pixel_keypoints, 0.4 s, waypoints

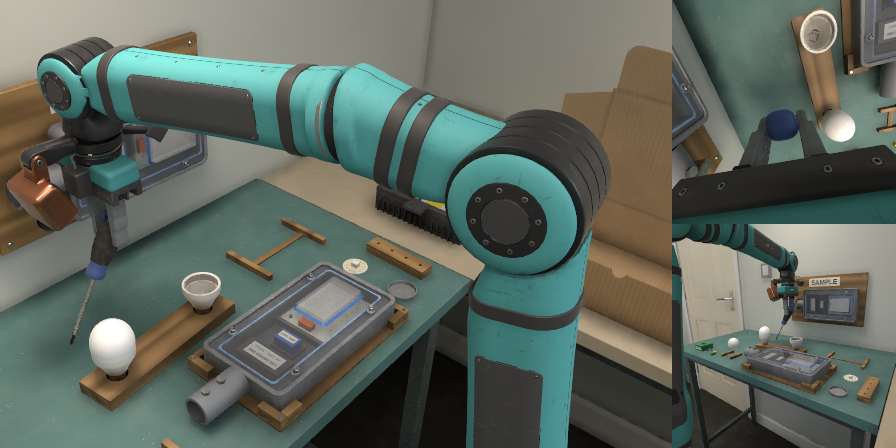R -311 9 1008, -3 82 57, 77 38 -51, 32. Camera 751, 5 -83 -55

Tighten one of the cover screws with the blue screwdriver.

R234413471265492495286511498
